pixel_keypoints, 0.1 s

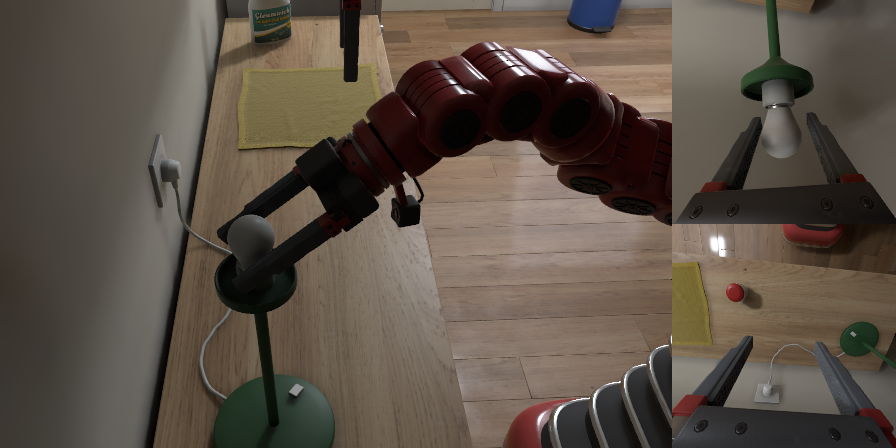R 17 -225 852, 0 73 68, 5 68 -73, 80. L -93 29 613, -80 58 14, 34 64 -69, 58. Camera 785, 0 -73 -68

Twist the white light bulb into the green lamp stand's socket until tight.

R513125499509221499514275499 L480398539429575502379513483
